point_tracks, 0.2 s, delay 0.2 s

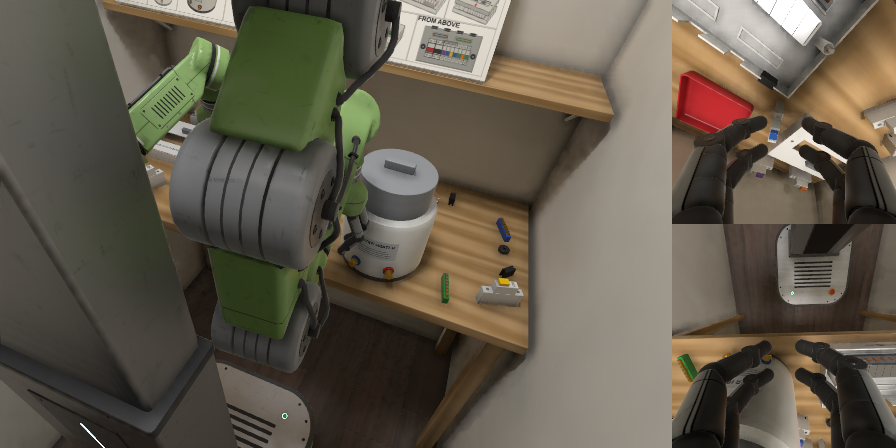R -2 28 740, -8 72 68, -93 -30 20, 25, tips 19 -21 146, 18 20 147, -18 20 147, -18 -20 147. L -271 -189 954, -11 44 89, -97 16 -20, 37, tips 18 27 146, 18 -27 147, -18 -27 147, -18 26 146. Base. Camera 1442, 8 -73 -68
0: (339.6, 188.4, 0.658)
1: (344.9, 241.5, 0.735)
2: (322.8, 234.2, 0.744)
3: (0.019, -0.021, 0.146)
4: (0.018, 0.020, 0.147)
5: (-0.018, 0.020, 0.147)
6: (-0.018, -0.020, 0.147)
10: (217.2, 112.2, 0.847)
11: (213.0, 147.5, 0.948)
12: (236.8, 144.7, 0.960)
13: (0.018, 0.027, 0.146)
14: (0.018, -0.027, 0.147)
15: (-0.018, -0.027, 0.147)
16: (-0.018, 0.026, 0.146)
base: (0.000, 0.000, 0.000)

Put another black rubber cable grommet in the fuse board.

0: (339.0, 187.9, 0.659)
1: (344.6, 241.1, 0.736)
2: (322.3, 233.8, 0.745)
5: (-0.018, 0.020, 0.146)
10: (244.6, 113.7, 0.905)
11: (238.2, 144.2, 1.011)
12: (260.6, 142.4, 1.020)
14: (0.018, -0.026, 0.147)
15: (-0.018, -0.027, 0.146)
16: (-0.018, 0.026, 0.147)
